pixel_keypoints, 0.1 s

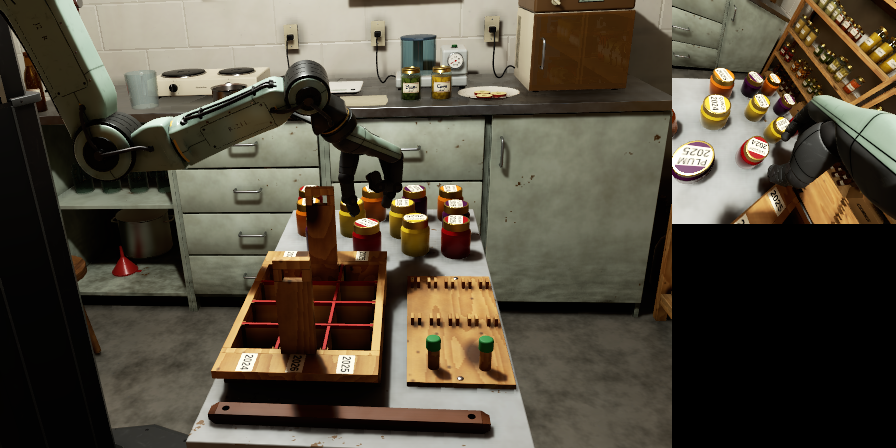R 65 -39 1150, 5 92 39, 88 -22 41, 30, tips 20 21 149, 20 89 150, 8 52 88, -13 48 78. Base. Camera 531, -5 -92 -38

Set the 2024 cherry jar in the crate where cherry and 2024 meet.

R527376523515471523543463521t500496500i499506500m500500502r500500502 B500500500
